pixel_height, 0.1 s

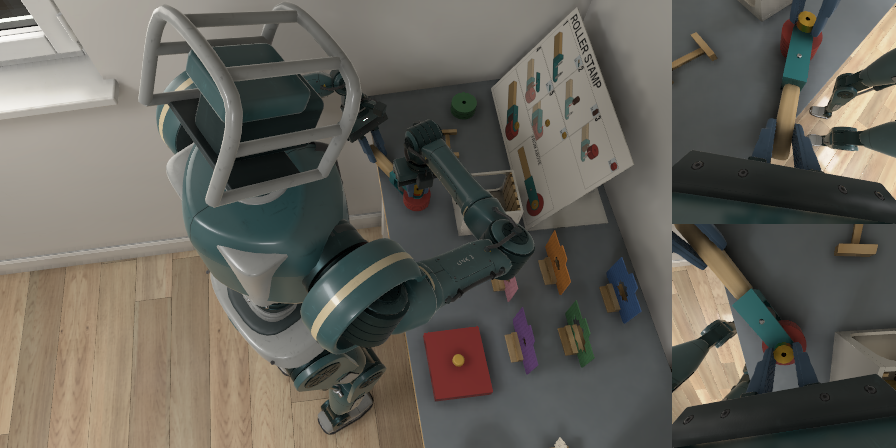R 111 1212 687, 0 100 -1, 97 0 23, 25. L 20 1245 810, 36 81 -47, -80 0 -60, 23. Base. Camera 1270, -6 89 44, 100 7 0

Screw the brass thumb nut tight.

R417189057500558500475 L376154026500500500478 B500500500
